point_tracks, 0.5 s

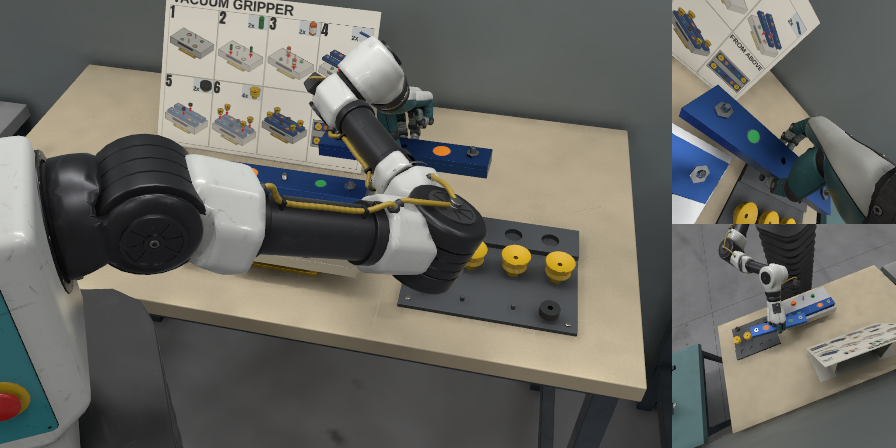R 113 -125 1265, 23 79 57, 30 -61 73, 44, tips 15 15 124, 24 74 125, 6 75 126, -10 42 56, -22 41 51. Base. Camera 938, -1 -73 -68
0: (390.1, 81.2, 1.197)
1: (399.1, 157.6, 1.242)
2: (408.5, 136.4, 1.289)
3: (0.015, 0.015, 0.124)
4: (0.024, 0.074, 0.125)
5: (0.006, 0.075, 0.126)
6: (-0.010, 0.042, 0.056)
7: (-0.022, 0.041, 0.051)
base: (0.000, 0.000, 0.000)

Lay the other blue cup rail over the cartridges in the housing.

0: (307.8, 87.9, 1.173)
1: (325.2, 162.1, 1.223)
2: (331.6, 144.8, 1.261)
3: (0.017, 0.039, 0.119)
4: (0.023, 0.061, 0.123)
5: (0.006, 0.063, 0.122)
7: (-0.021, 0.041, 0.051)
